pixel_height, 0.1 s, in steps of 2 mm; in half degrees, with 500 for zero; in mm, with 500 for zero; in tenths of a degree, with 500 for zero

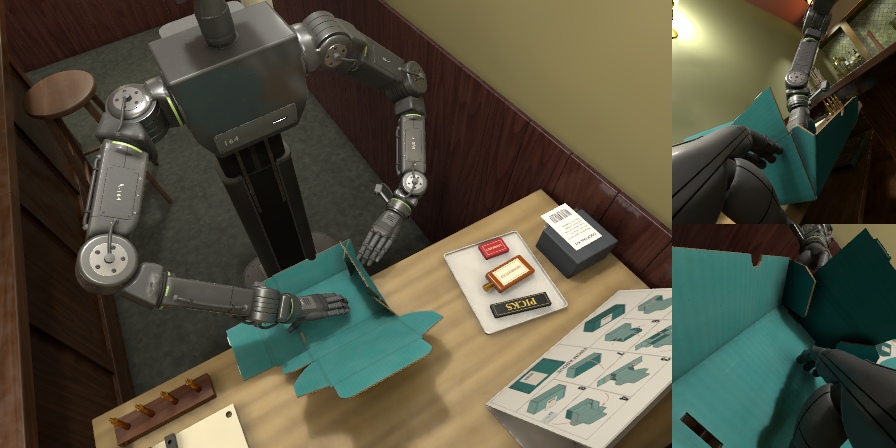R -144 971 427, 6 100 -7, 89 -2 46, 81, tips 13 -32 88, 17 110 89, 4 111 91, -11 111 88, -26 105 69. L -16 935 583, -46 75 -48, 31 64 70, 81, tips 12 11 103, 18 -91 104, 3 -90 105, -11 -90 103, -23 -87 86. Base. Camera 1818, -8 81 58, 99 10 0

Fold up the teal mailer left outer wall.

R316318419500500503500t505506505i501500501m503487507r500500500l500500500 L367251442500501499500t501500500i503497499m500500500r500500500l500499500
